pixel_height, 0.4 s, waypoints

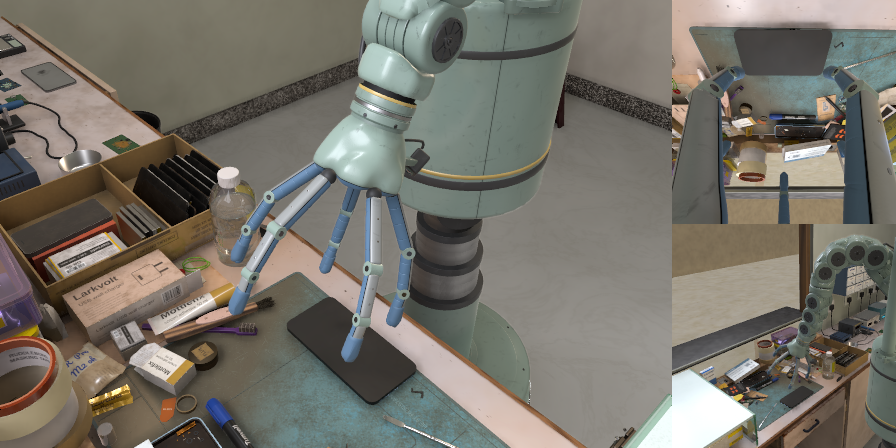R -34 464 468, -36 88 -31, -15 -38 -91, 180, tips 0 -96 192, 92 -30 192, 57 78 192, -57 78 192, -92 -30 192. Camera 598, -1 62 79, 100 1 0

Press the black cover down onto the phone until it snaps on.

R310291139500500500499t500501500i499500500m500500500r500500500l500501500
